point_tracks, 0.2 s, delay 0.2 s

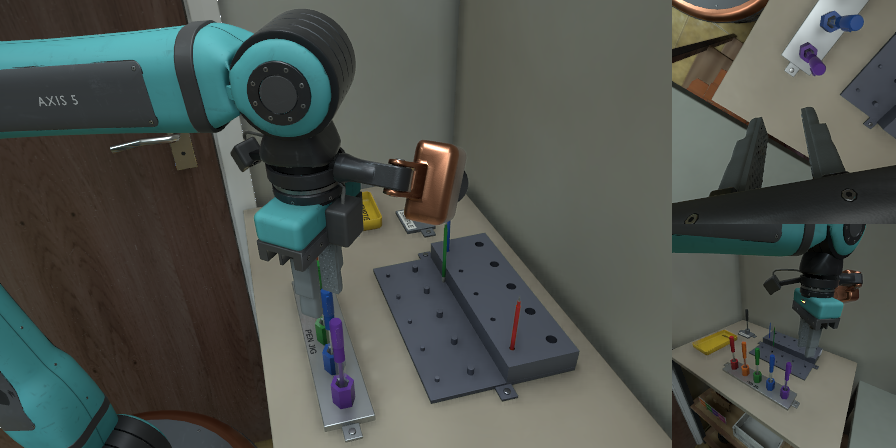R -14 69 542, 8 83 55, 49 -51 71, 30. Camera 597, -8 -83 -56
0: (308.2, 188.1, 0.476)
1: (307.8, 306.9, 0.524)
2: (333.0, 277.1, 0.560)

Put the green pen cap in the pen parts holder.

0: (283.8, 133.8, 0.573)
1: (282.2, 236.5, 0.625)
2: (311.5, 216.9, 0.655)
